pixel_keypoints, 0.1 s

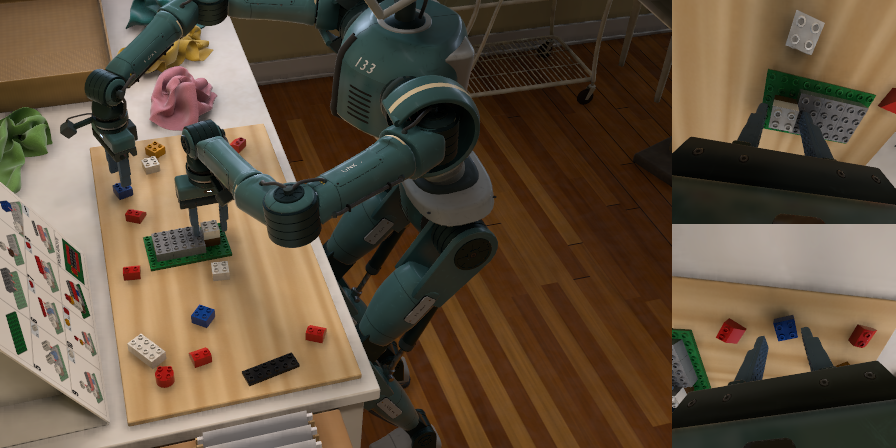R -447 -104 1882, -2 75 66, -57 -55 61, 46. L -247 5 1781, -3 76 65, -95 18 -25, 44. Base. Camera 2035, 3 -75 -66

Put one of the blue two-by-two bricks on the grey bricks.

R277353500 L369424497 B500500500
